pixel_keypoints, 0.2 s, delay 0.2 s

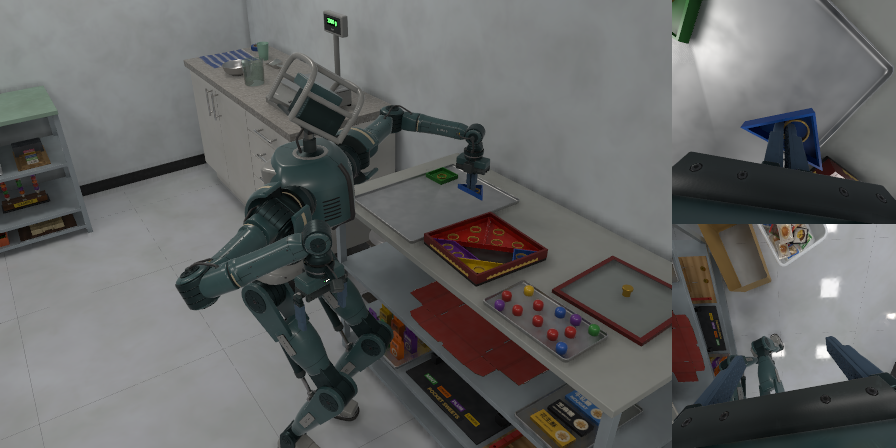R -31 207 1399, 4 86 51, -75 37 -55, 110. L 493 -133 2192, 5 85 52, 80 28 -53, 4. Base. Camera 1118, -5 -85 -52

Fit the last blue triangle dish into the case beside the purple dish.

R483568500506613500464650500 L636413461638461460629457464 B500500500
